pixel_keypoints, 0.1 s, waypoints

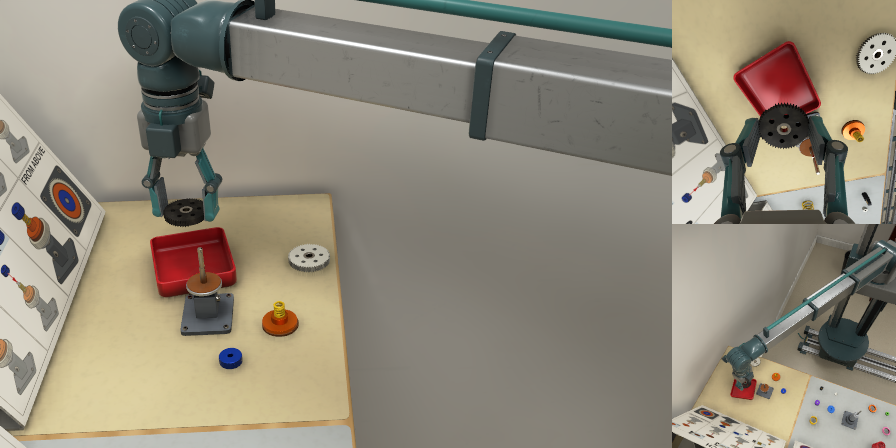R -186 -23 1012, 1 84 54, 98 9 -16, 53. Camera 634, -1 -84 -54

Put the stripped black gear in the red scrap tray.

R340387544331502546373519536
